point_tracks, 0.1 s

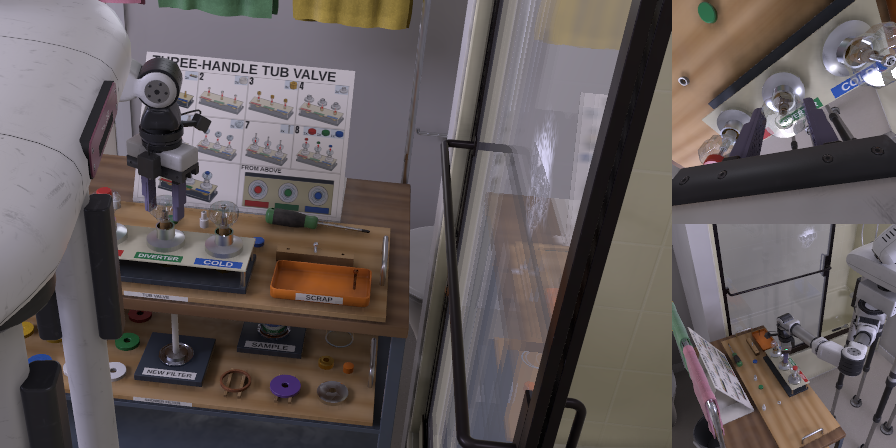R -289 -27 1402, -7 85 51, 89 29 -36, 46. Base. Camera 1700, 7 -85 -52
0: (161.0, 142.6, 1.340)
1: (147.7, 201.4, 1.414)
2: (179.7, 212.6, 1.390)
base: (0.000, 0.000, 0.000)

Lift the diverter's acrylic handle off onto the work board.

0: (160.8, 139.3, 1.337)
1: (148.6, 198.7, 1.410)
2: (178.4, 209.1, 1.388)
